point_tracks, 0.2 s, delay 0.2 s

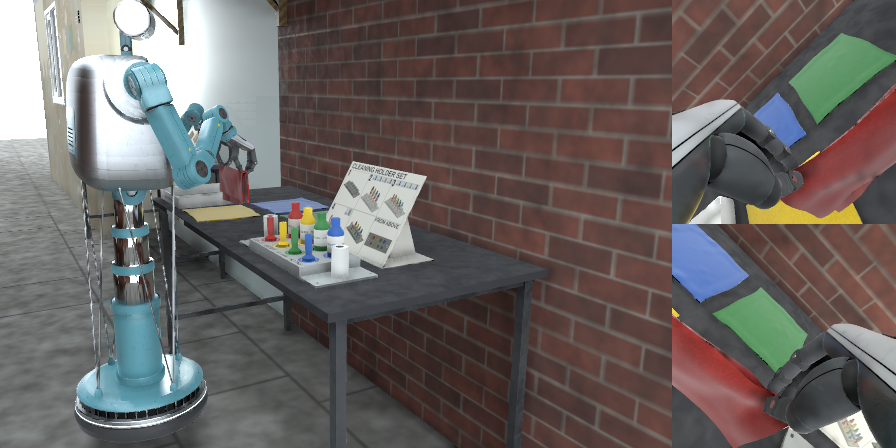R -334 -193 2241, -1 97 22, 86 -11 50, 2, tips 17 40 123, 22 57 125, 4 57 125. L -436 -232 2408, 0 98 22, -86 11 -50, 1, tips 16 -42 122, 20 -58 125, 4 -56 124. Base. Camera 532, 0 -98 -22
0: (241.9, 136.3, 2.214)
1: (239.9, 169.8, 2.235)
2: (245.6, 169.4, 2.246)
3: (0.017, 0.040, 0.123)
4: (0.022, 0.057, 0.125)
5: (0.004, 0.057, 0.125)
10: (221.7, 132.4, 2.382)
11: (220.4, 163.6, 2.403)
12: (225.5, 163.3, 2.413)
13: (0.016, -0.042, 0.122)
14: (0.020, -0.058, 0.125)
15: (0.004, -0.056, 0.124)
base: (0.000, 0.000, 0.000)

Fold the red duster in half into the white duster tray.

0: (241.5, 136.4, 2.214)
1: (240.1, 169.9, 2.236)
2: (245.2, 169.5, 2.246)
3: (0.018, 0.061, 0.114)
4: (0.020, 0.040, 0.118)
5: (0.004, 0.049, 0.121)
10: (221.6, 132.4, 2.383)
11: (220.4, 163.6, 2.404)
12: (225.3, 163.3, 2.414)
13: (0.018, -0.062, 0.113)
14: (0.020, -0.041, 0.118)
15: (0.004, -0.051, 0.122)
base: (-0.005, 0.097, 0.001)
